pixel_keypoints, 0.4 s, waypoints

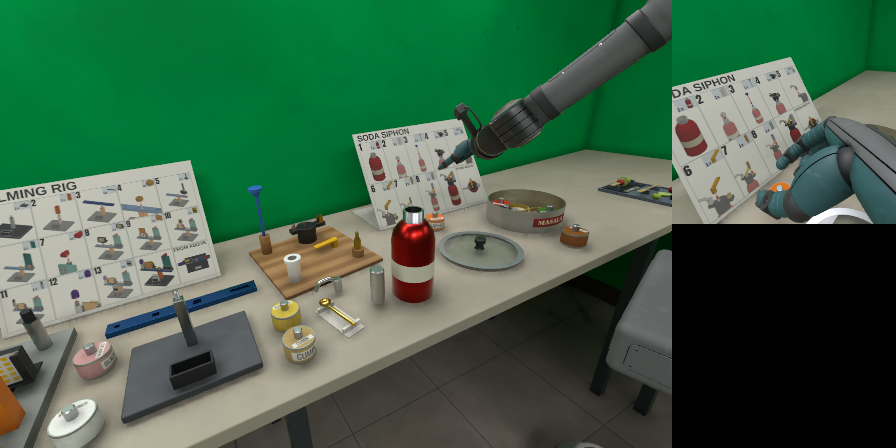R 255 -139 747, -55 41 73, 63 -36 69, 16, tips 13 20 104, 13 60 106, 5 36 62. Base. Camera 415, -8 -91 -40

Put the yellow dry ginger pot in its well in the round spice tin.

R607381379554440363561430381t500501500i500500500m500500500
